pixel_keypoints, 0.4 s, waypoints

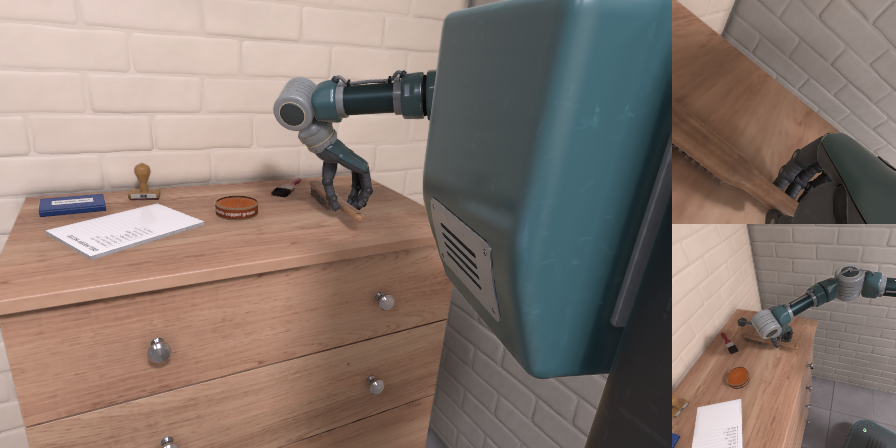R 14 -40 888, -5 94 35, 91 -11 41, 15, tips 16 33 124, 21 63 125, 4 63 124, -13 62 122, -28 63 109. Camera 310, 6 -93 -35

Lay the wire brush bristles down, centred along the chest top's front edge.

R509376498502467502511465495t502527488i499483494m501491497r500495498l500498500
